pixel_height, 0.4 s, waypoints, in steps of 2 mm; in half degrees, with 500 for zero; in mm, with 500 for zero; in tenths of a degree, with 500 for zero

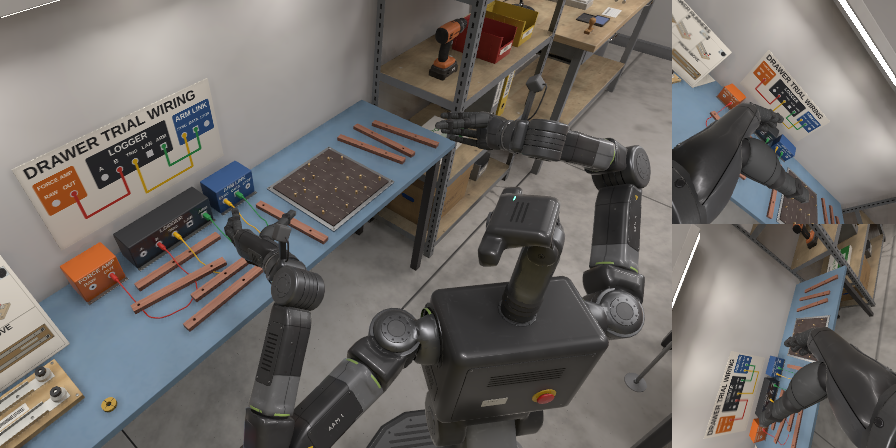R 232 586 885, -96 13 26, 29 41 86, 96, tips 15 -12 123, 21 106 124, 4 106 125, -13 107 122, -28 104 102. L -150 686 702, 11 14 98, 99 -9 -9, 96, tips 15 12 123, 21 -106 124, 4 -106 125, -13 -107 122, -28 -104 102. Base. Camera 1994, 0 71 70, 100 0 0

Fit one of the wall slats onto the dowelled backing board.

R442121704 L262214654 B582519637
